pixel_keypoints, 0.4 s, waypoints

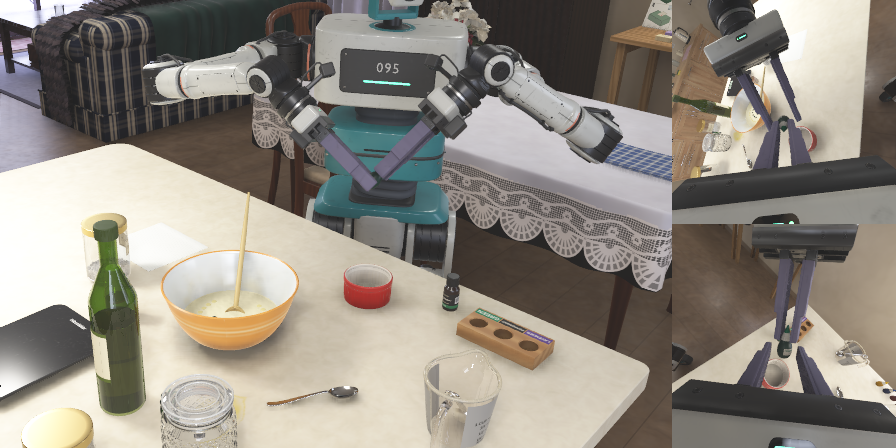R 59 -76 1400, 69 72 1, -10 12 -99, 46. L 86 -96 1395, -71 69 15, 29 9 95, 15. Base. Camera 749, 4 -90 -44

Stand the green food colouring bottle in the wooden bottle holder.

R461326502510398504504401495 L611362503569443492572444495 B500500500
